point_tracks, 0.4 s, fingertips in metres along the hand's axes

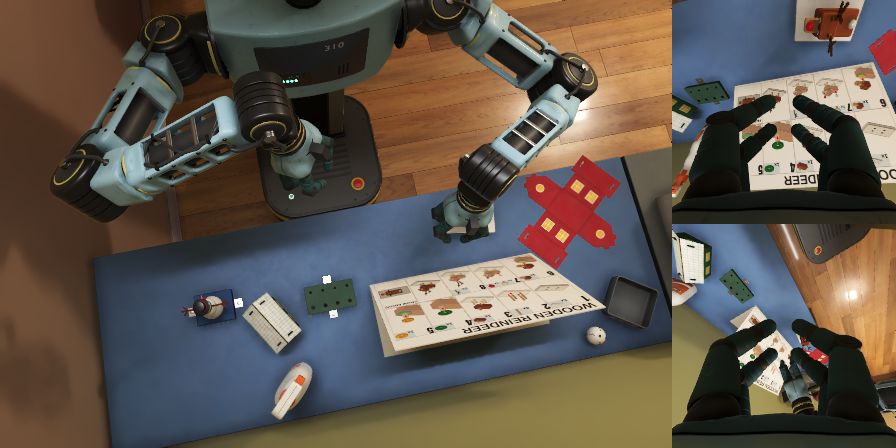R -37 -88 781, 24 25 94, 32 -93 16, 15, tips 18 -15 131, 19 16 131, -19 16 131, -19 -15 131. L 233 11 910, 0 40 92, 100 -1 0, 17, tips 19 16 131, 19 -16 131, -19 -16 131, -19 16 131. Base. Camera 1869, 0 -18 -98
0: (289.1, 141.0, 0.668)
1: (309.6, 180.0, 0.778)
2: (316.5, 160.9, 0.784)
3 thumb: (0.018, -0.015, 0.131)
4 index: (0.019, 0.016, 0.131)
5 middle: (-0.019, 0.016, 0.131)
6 ring: (-0.019, -0.015, 0.131)
10: (470.4, 201.4, 0.800)
11: (463.7, 228.7, 0.910)
12: (445.0, 228.8, 0.910)
13 thumb: (0.019, 0.016, 0.131)
14 index: (0.019, -0.016, 0.131)
15 middle: (-0.019, -0.016, 0.131)
16 ring: (-0.019, 0.016, 0.131)
base: (0.000, 0.000, 0.000)

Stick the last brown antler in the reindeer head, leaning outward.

done
